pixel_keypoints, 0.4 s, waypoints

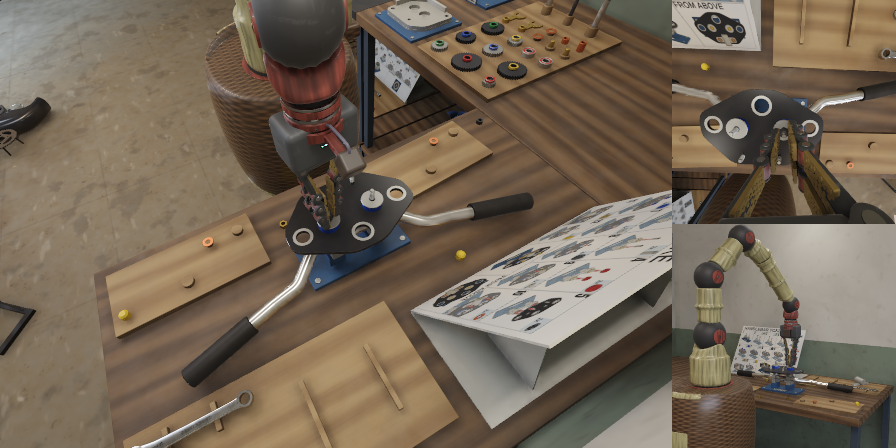R -14 -23 535, 6 57 82, -84 47 -26, 13. Camera 1422, -7 -57 -82

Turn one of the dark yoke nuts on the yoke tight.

R482388500503464504478487494
